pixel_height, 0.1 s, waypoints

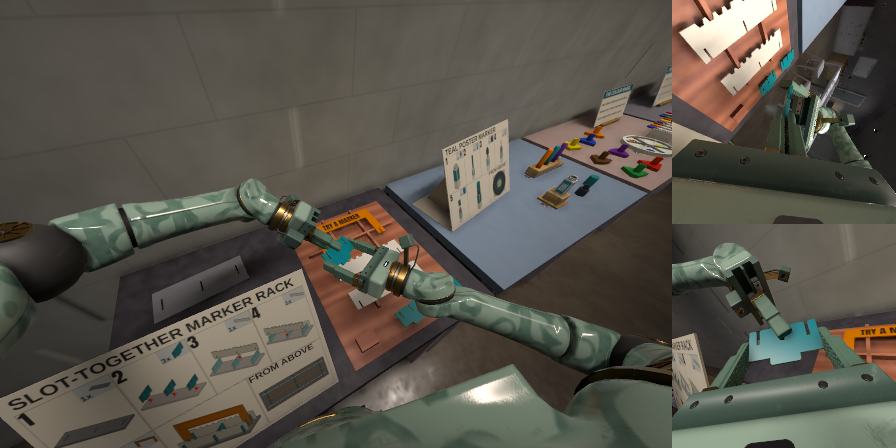R 11 424 307, -85 9 51, 52 22 82, 91. L -3 413 320, 84 52 -17, 51 -85 -10, 2. Base. Camera 628, 0 73 69, 100 0 0

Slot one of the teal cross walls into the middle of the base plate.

R340253205500500500519 L333246214500500500498 B500500500
